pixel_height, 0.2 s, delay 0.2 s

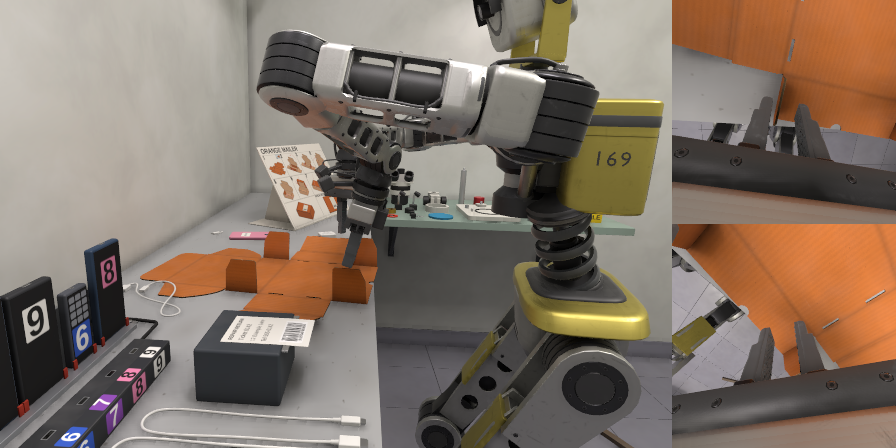R 34 240 967, -1 100 -4, -82 2 57, 24. L 33 258 811, -24 97 9, 18 -5 98, 26. Base. Camera 354, 1 23 97, 100 -2 0

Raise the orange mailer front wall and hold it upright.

R342230118505453500500 L349257094497499512500 B500500500
